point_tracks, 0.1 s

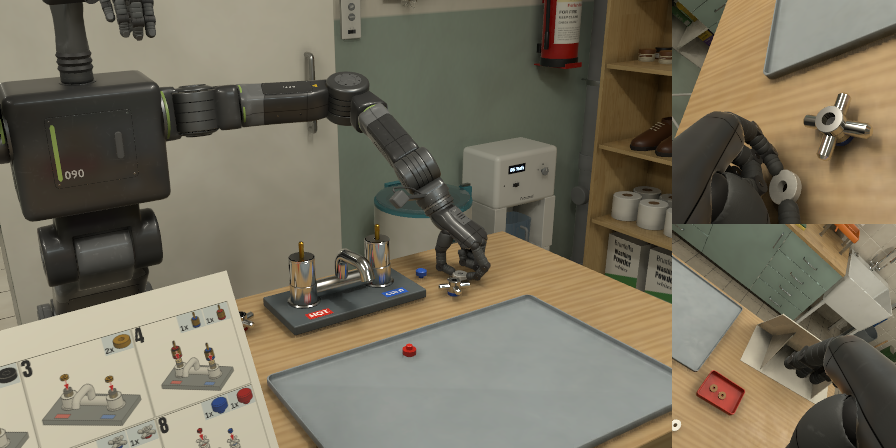R -280 -276 966, 3 94 34, 47 29 -84, 96, tips 15 -12 123, 21 106 124, 4 106 125, -13 107 122, -28 104 102. L 237 104 1304, 3 94 34, -82 -17 55, 12, tips 17 -28 106, 17 -65 107, 6 -43 69, -10 -40 62, -21 -40 56. Camera 1402, -4 -94 -34
0: (123.3, -67.2, 0.925)
1: (126.2, 23.9, 1.014)
2: (144.8, 27.7, 0.917)
3: (0.015, -0.012, 0.123)
4: (0.021, 0.106, 0.124)
5: (0.004, 0.106, 0.125)
6: (-0.013, 0.107, 0.122)
7: (-0.028, 0.104, 0.102)
10: (462.1, 218.1, 1.263)
11: (452.5, 276.2, 1.313)
12: (468.0, 279.7, 1.295)
13: (0.017, -0.028, 0.106)
14: (0.017, -0.065, 0.107)
15: (0.006, -0.043, 0.069)
16: (-0.010, -0.040, 0.062)
17: (-0.021, -0.040, 0.056)

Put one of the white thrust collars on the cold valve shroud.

0: (122.8, -67.3, 0.925)
1: (126.0, 23.8, 1.014)
2: (144.4, 27.5, 0.917)
10: (462.1, 213.2, 1.260)
11: (455.4, 272.3, 1.306)
12: (465.1, 274.5, 1.295)
13: (0.017, -0.031, 0.105)
14: (0.018, -0.061, 0.106)
15: (0.006, -0.043, 0.067)
16: (-0.010, -0.040, 0.059)
17: (-0.020, -0.040, 0.054)
